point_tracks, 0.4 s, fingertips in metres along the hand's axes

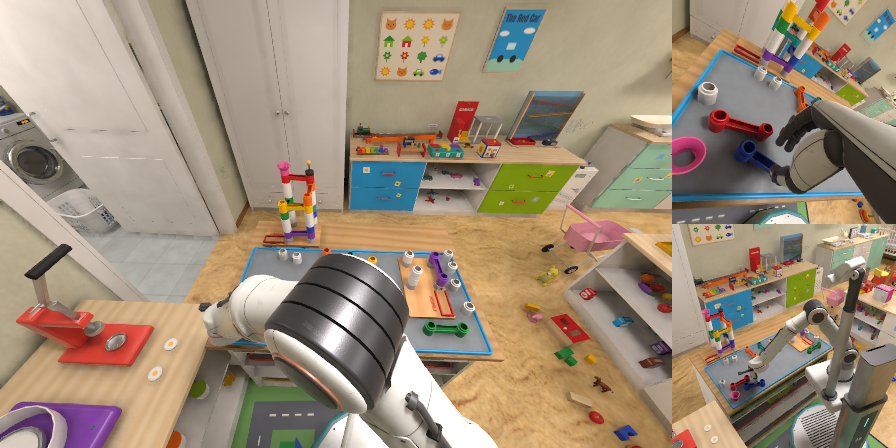R -203 313 783, 1 73 68, 41 -62 67, 37, tips 22 38 176, 33 96 178, 9 96 178, -14 57 94, -30 56 85. Base. Camera 1633, 0 -74 -68
0: (267.8, 297.1, 0.701)
1: (270.0, 323.0, 0.764)
2: (279.8, 308.1, 0.802)
3 thumb: (0.022, 0.038, 0.176)
4 index: (0.033, 0.096, 0.178)
5 middle: (0.009, 0.096, 0.178)
6 ring: (-0.014, 0.057, 0.094)
7 little: (-0.030, 0.056, 0.085)
base: (0.000, 0.000, 0.000)

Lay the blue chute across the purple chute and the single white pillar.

0: (265.8, 298.0, 0.703)
1: (267.8, 324.1, 0.765)
2: (277.8, 309.3, 0.803)
3 thumb: (0.022, 0.037, 0.176)
7 little: (-0.029, 0.056, 0.084)
